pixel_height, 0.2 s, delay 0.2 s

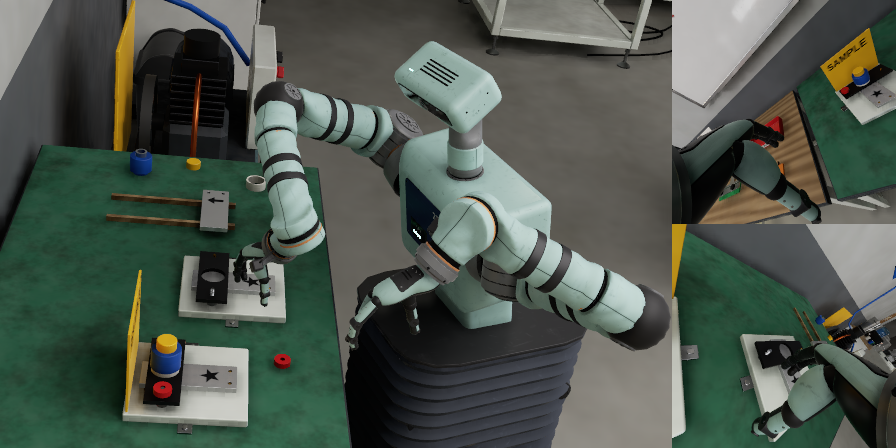R -17 1028 1510, 1 100 1, -59 0 81, 70, tips 13 -2 104, 18 80 105, 3 80 105. L 177 830 1143, 0 100 0, 91 0 41, 81, tips 13 10 103, 18 -89 104, 3 -90 105. Base. Camera 1121, 7 50 86, 99 -13 0

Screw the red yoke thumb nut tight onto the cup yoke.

R263300093500430500501t500500500i500501500m500500500 L383332291500500500500 B500500500
